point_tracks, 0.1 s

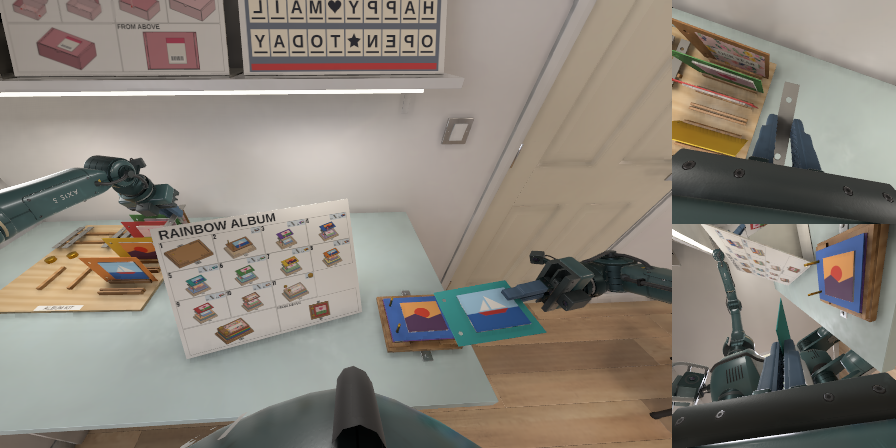R 344 142 444, -97 23 1, 18 75 63, 4. L -481 -32 665, -4 37 93, 99 -9 8, 18. Base. Head 4 39. Camera 558, 0 -78 -63
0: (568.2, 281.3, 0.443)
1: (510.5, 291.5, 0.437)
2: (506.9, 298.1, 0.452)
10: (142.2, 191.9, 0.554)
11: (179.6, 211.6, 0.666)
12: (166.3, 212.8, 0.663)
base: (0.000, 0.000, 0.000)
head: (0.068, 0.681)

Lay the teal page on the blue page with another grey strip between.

0: (568.1, 281.2, 0.443)
1: (510.1, 291.9, 0.438)
2: (507.0, 297.6, 0.450)
10: (142.0, 191.9, 0.553)
11: (177.9, 211.8, 0.666)
12: (167.8, 212.6, 0.664)
base: (0.002, -0.015, 0.004)
head: (0.068, 0.678)
